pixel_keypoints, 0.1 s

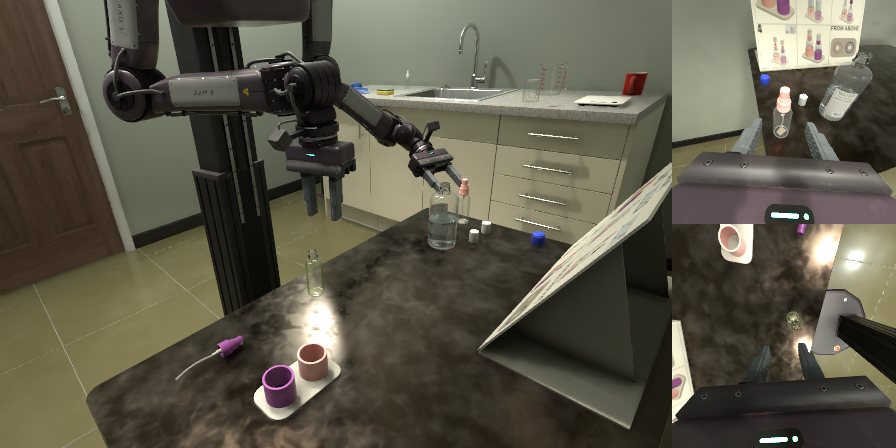R -21 -24 677, 6 90 43, -85 -18 50, 40. L 301 -99 1011, 42 74 -53, -89 24 -38, 62. Base. Camera 436, -6 -91 -42

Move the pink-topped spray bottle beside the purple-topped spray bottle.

R482378500 L590403495 B500500500
